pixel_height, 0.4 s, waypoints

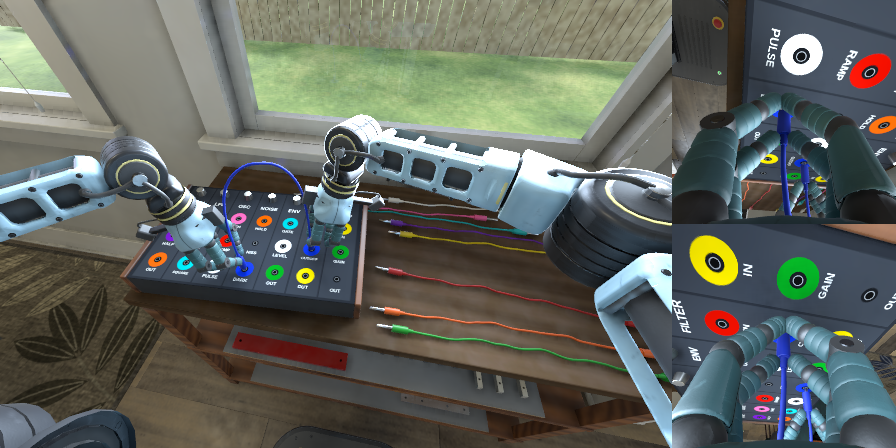R -33 432 353, -27 96 -1, 9 1 -100, 0, tips 19 -4 133, 19 8 133, -19 11 131, -19 -11 131. L -203 430 300, 27 96 3, -10 0 100, 0, tips 19 4 132, 19 -9 132, -19 -11 130, -19 11 130. Base. Camera 537, 0 74 67, 100 0 0

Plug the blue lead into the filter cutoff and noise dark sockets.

R319240091499500499500t500504497i500492495m500495498r500505499 L230261092499500501500t500496498i500508496m500503500r500497500
